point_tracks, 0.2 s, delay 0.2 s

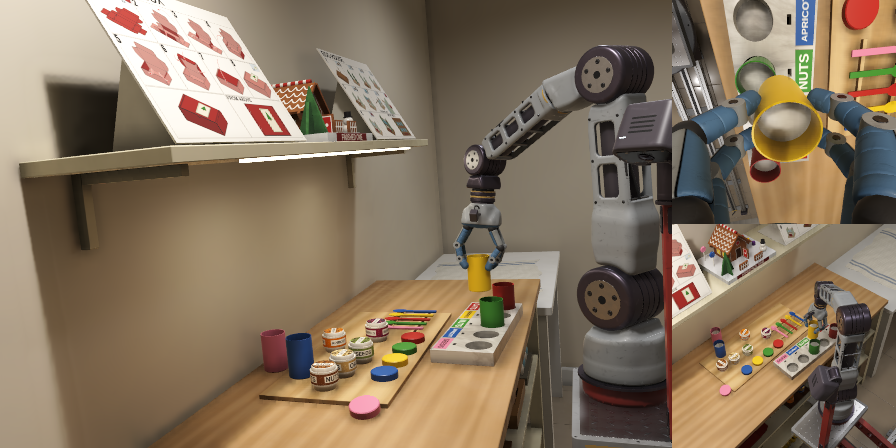R 350 97 1484, -4 100 9, -91 -7 42, 38, tips 18 -26 146, 18 28 147, -18 29 146, -18 -28 146. Base. Camera 467, -9 -99 -11
0: (480.7, 213.7, 1.473)
1: (489.8, 263.6, 1.472)
2: (466.1, 261.3, 1.496)
3: (0.018, -0.026, 0.146)
4: (0.018, 0.028, 0.147)
5: (-0.018, 0.029, 0.146)
6: (-0.018, -0.028, 0.146)
base: (0.000, 0.000, 0.000)

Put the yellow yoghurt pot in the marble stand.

0: (496.5, 227.5, 1.516)
1: (502.7, 275.7, 1.518)
2: (485.2, 273.9, 1.537)
3: (0.018, -0.019, 0.144)
4: (0.018, 0.018, 0.144)
5: (-0.018, 0.019, 0.144)
6: (-0.018, -0.019, 0.144)
